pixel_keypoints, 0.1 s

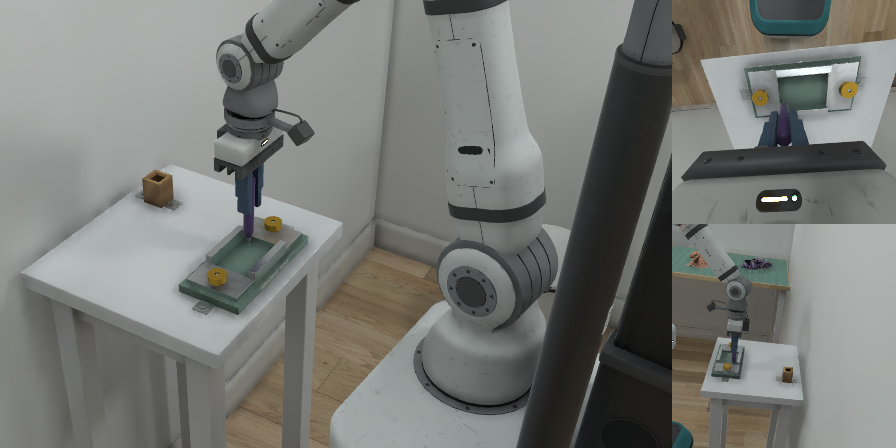R -127 -33 1289, -6 82 57, -46 48 -74, 15. Base. Camera 803, 5 -82 -57

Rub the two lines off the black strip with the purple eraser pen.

R408365493412468489405477498 B500500500
